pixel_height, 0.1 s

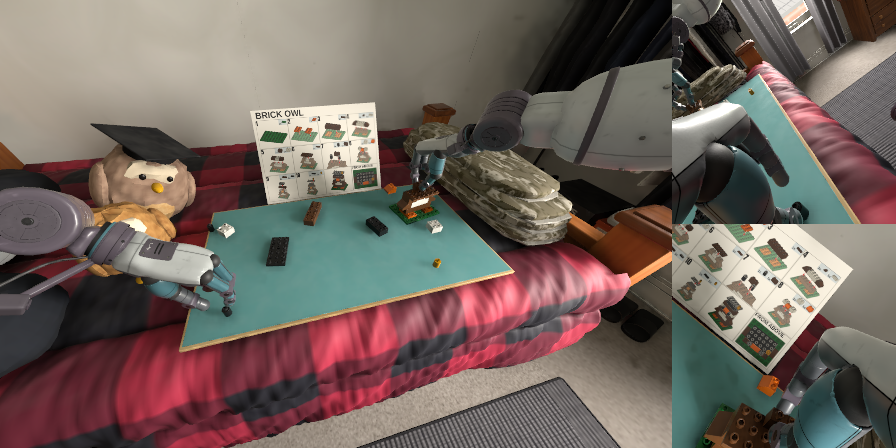R 248 354 570, -3 99 11, -40 -11 91, 2, tips 22 43 152, 24 74 154, 9 56 79. L -232 397 216, 13 99 2, -98 13 -14, 14, tips 22 -34 153, 23 -82 155, 8 -54 93. Camera 481, 0 68 74, 100 0 0

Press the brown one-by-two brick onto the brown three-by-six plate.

R419181126500500500501t500499500i500501500m500500500 L214300084500500500501t500500500i500500500m500500500
